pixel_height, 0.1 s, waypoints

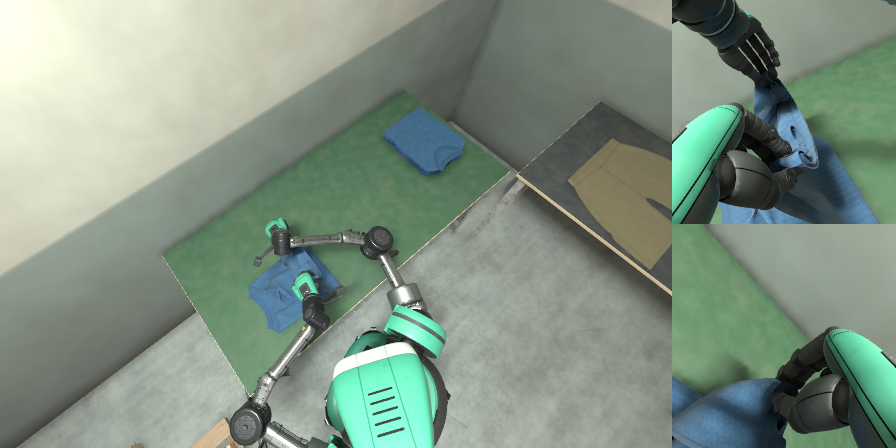R -251 1106 453, 16 98 13, -64 0 77, 0, tips 14 44 123, 20 57 126, 5 56 125, -12 51 122, -28 53 109. L -123 1108 293, 13 92 36, 63 21 -75, 0, tips 15 -43 123, 21 -57 126, 3 -55 125, -13 -51 121, -27 -53 109. Base. Camera 1366, -4 91 42, 100 4 0

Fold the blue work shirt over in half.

R284233268499500499501t503520491i500485494m500494498r500500500l500500500 L316275267500500500501t503480491i498515494m501506497r500500500l500500500 B500501500
